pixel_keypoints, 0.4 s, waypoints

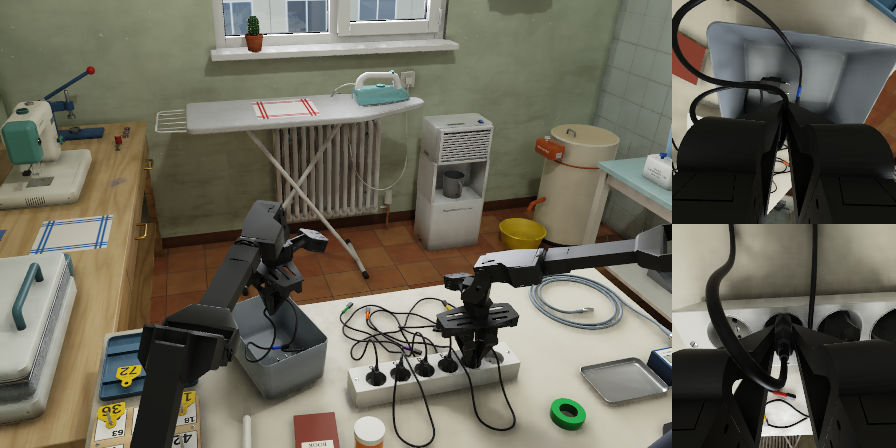R 261 258 1065, -1 88 47, -97 11 -23, 13. L -117 159 1038, -1 87 49, -58 -40 71, 0. Camera 789, 1 -87 -48

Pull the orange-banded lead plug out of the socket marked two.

R642623500639698499628700501 L441560520439637513447638525
